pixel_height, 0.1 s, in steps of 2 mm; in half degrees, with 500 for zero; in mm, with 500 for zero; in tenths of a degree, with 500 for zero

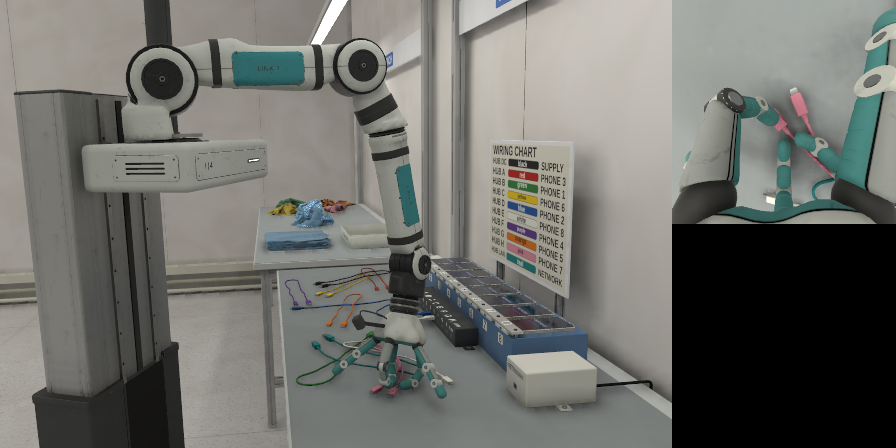R 100 508 1075, -18 93 -30, 48 35 80, 31, tips 0 -23 133, 113 -36 129, 10 21 132, -14 19 133, -113 -37 129. Base. Camera 1366, 0 16 99, 100 3 0

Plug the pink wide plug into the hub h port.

R391389427498484501501t500500500i500499500m506497501r501500499l500500500 B500500500
